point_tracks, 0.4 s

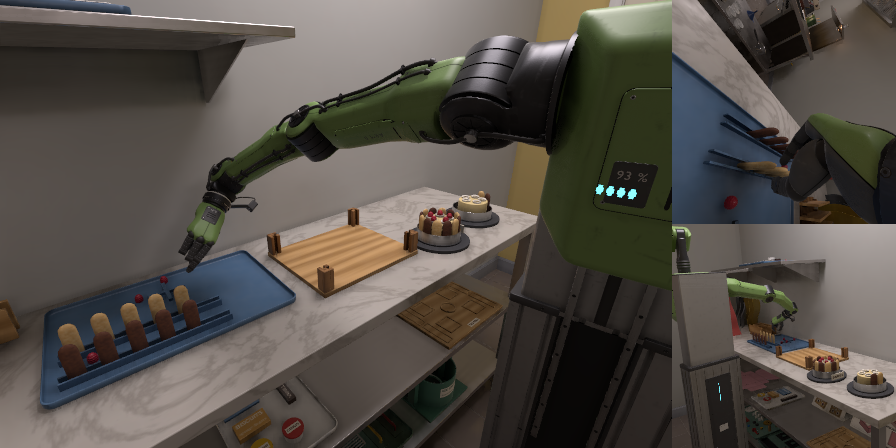R -329 91 783, -52 83 19, 20 33 -92, 9, tips 15 29 124, 15 64 125, 6 43 74, -10 40 66. Base. Camera 1323, -3 -92 -39
0: (215.1, 219.1, 0.761)
1: (192.2, 260.1, 0.797)
2: (189.8, 265.7, 0.770)
3: (0.015, 0.029, 0.124)
4: (0.015, 0.064, 0.125)
5: (0.006, 0.043, 0.074)
6: (-0.010, 0.040, 0.066)
base: (0.000, 0.000, 0.000)

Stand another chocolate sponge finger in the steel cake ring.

0: (212.1, 227.4, 0.717)
1: (185.5, 274.0, 0.737)
2: (187.9, 281.0, 0.710)
3: (0.015, 0.026, 0.124)
4: (0.015, 0.067, 0.125)
5: (0.007, 0.043, 0.073)
base: (0.000, 0.000, 0.001)
